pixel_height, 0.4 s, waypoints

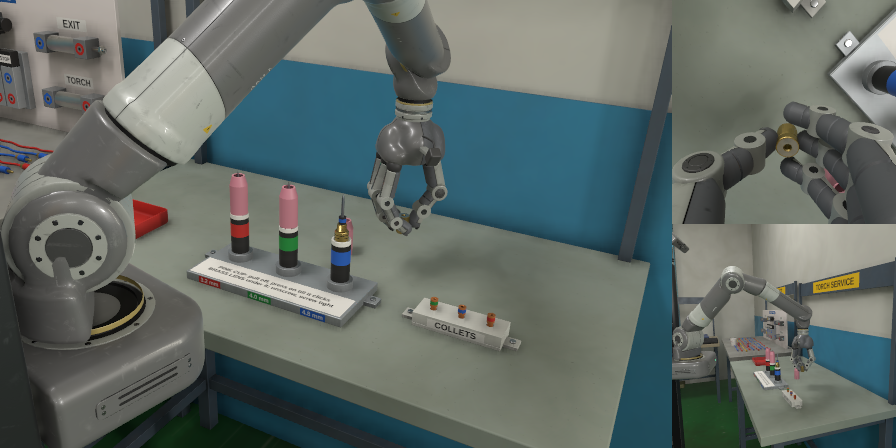R 134 461 1059, 0 100 -1, -97 0 -22, 16, tips 0 -17 176, 30 8 176, 0 22 179, -30 8 176. Camera 570, 1 41 91, 100 -3 0

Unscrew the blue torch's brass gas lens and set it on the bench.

R408250037501507499485t500510496i500499499m500482493r500499500
